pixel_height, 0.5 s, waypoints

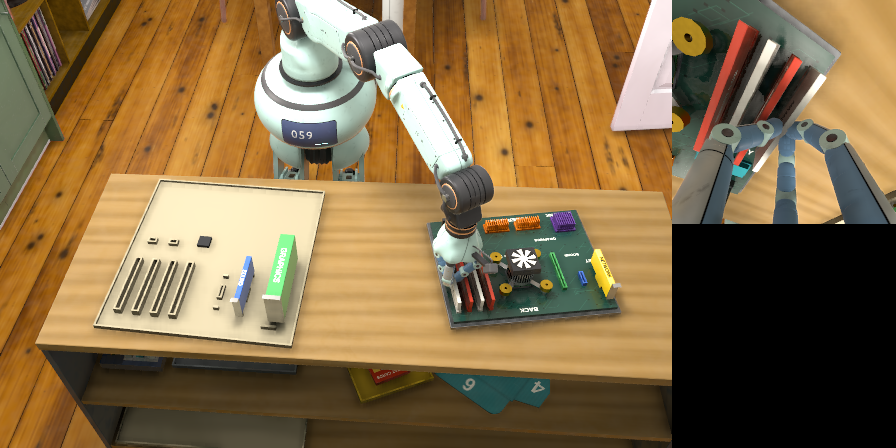R 196 1120 865, -1 100 -1, -100 -1 -9, 1, tips 0 -10 144, 3 6 145, -5 7 143. Base. Camera 1176, -3 74 67, 100 4 0

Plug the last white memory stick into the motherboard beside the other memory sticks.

R450270075500500500503t500498500i501501500m499501500 B500500500
